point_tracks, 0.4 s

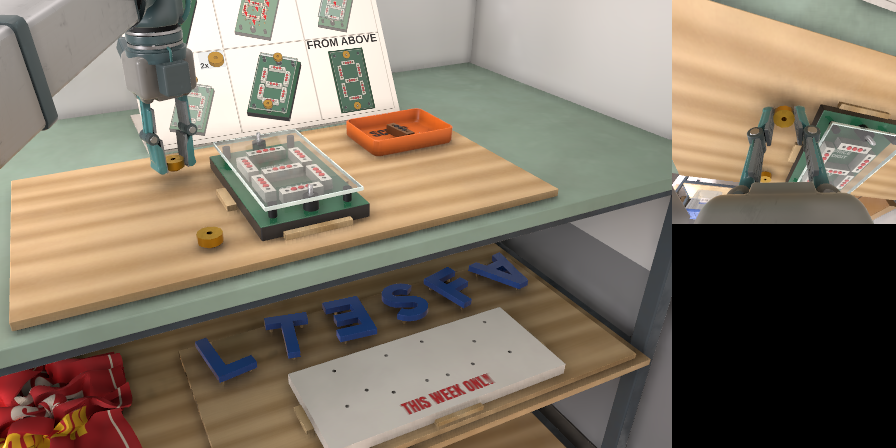R -208 -86 783, 1 87 49, 76 -32 56, 26. Base. Camera 347, -1 -88 -48
0: (157.2, 60.8, 0.725)
1: (154.8, 160.2, 0.771)
2: (187.6, 150.8, 0.796)
base: (0.000, 0.000, 0.000)

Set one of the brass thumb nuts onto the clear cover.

0: (181.6, 8.7, 0.711)
1: (187.8, 113.8, 0.754)
2: (200.7, 104.7, 0.784)
